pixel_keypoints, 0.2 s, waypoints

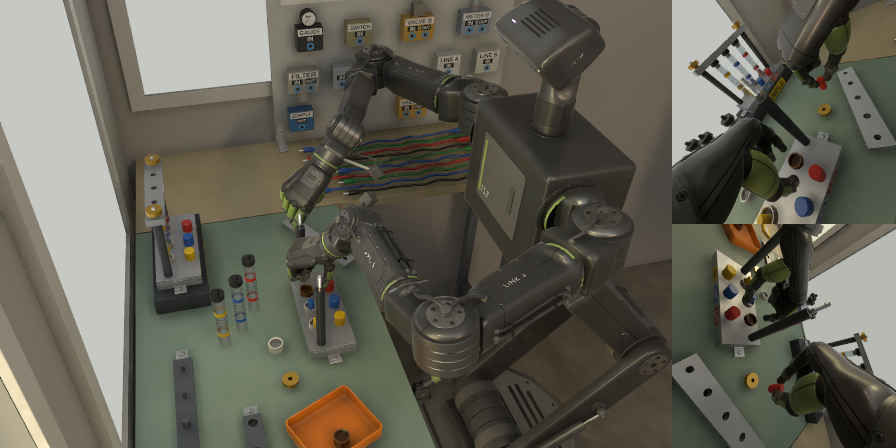R -82 -4 1383, -31 64 70, -51 51 -69, 3, tips 15 33 125, 17 57 126, 7 45 64, -10 42 57, -22 41 52. L -50 109 1284, 0 74 68, 92 26 -29, 24, tips 15 -20 124, 15 -74 125, 6 -43 74, -9 -40 66, -22 -39 59. Base. Camera 959, 0 -78 -63

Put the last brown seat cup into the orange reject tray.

R477439499463493497459498500t502509498i501490497m500500500r500500500l501499501 L467527516479594515459582518t500501500i500500500m500500500r500501499l500500500 B500500500
